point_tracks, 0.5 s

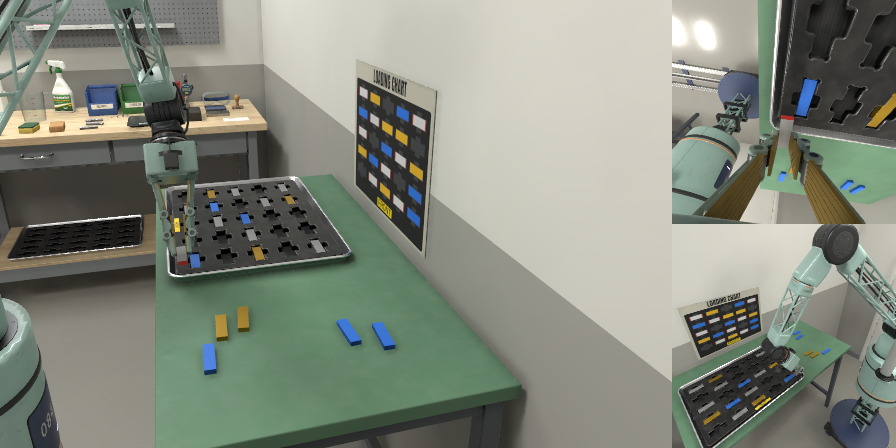R -362 48 1334, 16 97 -19, 96 -11 27, 21. Base. Camera 651, 0 -92 -39
0: (174.0, 194.2, 1.357)
1: (170.7, 244.6, 1.328)
2: (188.6, 242.6, 1.339)
base: (0.000, 0.000, 0.000)

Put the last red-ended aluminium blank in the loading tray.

0: (181.1, 179.2, 1.465)
1: (180.4, 225.3, 1.439)
2: (192.7, 224.0, 1.447)
